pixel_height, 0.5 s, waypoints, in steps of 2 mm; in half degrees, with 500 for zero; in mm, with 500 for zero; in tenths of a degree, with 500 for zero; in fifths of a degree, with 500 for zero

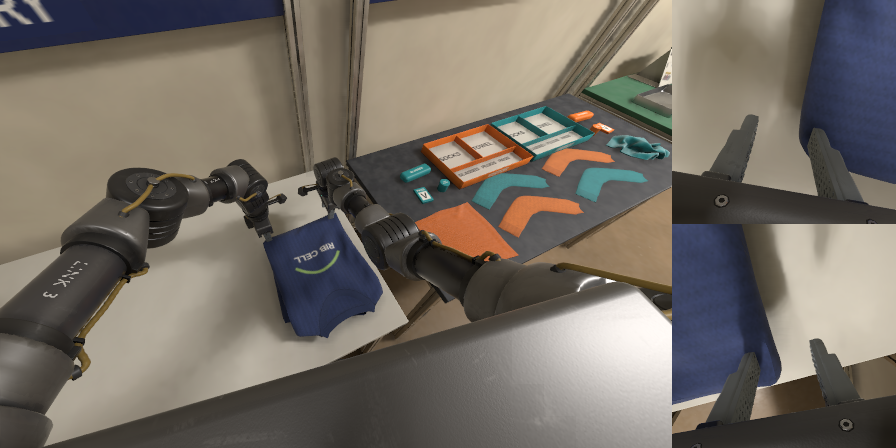R -31 704 566, -4 99 10, -41 -11 91, 46. L -243 703 469, -5 99 11, 41 12 -90, 46. Base. Head -14 54. Camera 1604, 0 81 58, 100 0 0

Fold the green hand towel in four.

R326204466512500505500 L263226467512500505500 B500500500 E500500
